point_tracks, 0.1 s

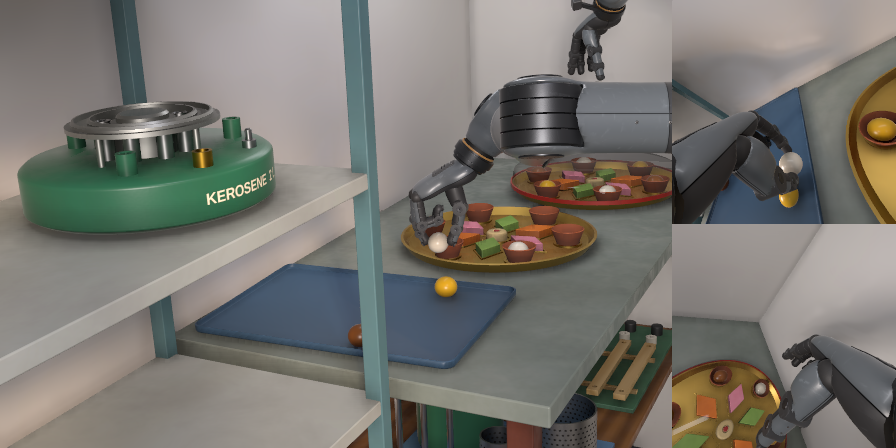R 537 -326 2088, 7 96 27, -18 -25 95, 96, tips 17 -13 122, 29 106 123, 6 107 125, -18 107 121. L 162 22 1577, 6 96 28, 99 -2 -14, 15, tips 17 -23 123, 25 -66 125, 6 -44 69, -13 -41 62. Base. Camera 568, -7 -96 -29
0: (587.0, 12.9, 2.055)
1: (599.0, 73.2, 2.033)
2: (575.7, 67.4, 2.143)
3: (0.017, -0.013, 0.122)
4: (0.029, 0.106, 0.123)
5: (0.006, 0.107, 0.125)
6: (-0.018, 0.107, 0.121)
10: (433.4, 163.8, 1.543)
11: (446.8, 236.1, 1.575)
12: (424.8, 236.6, 1.580)
13: (0.017, -0.023, 0.123)
14: (0.025, -0.066, 0.125)
15: (0.006, -0.044, 0.069)
16: (-0.013, -0.041, 0.062)
base: (0.000, 0.000, 0.000)

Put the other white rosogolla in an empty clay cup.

0: (587.2, 13.1, 2.056)
1: (599.1, 73.4, 2.033)
2: (575.8, 67.6, 2.143)
10: (441.0, 156.7, 1.591)
11: (449.5, 227.1, 1.625)
12: (437.1, 227.2, 1.628)
13: (0.017, -0.027, 0.123)
14: (0.025, -0.062, 0.124)
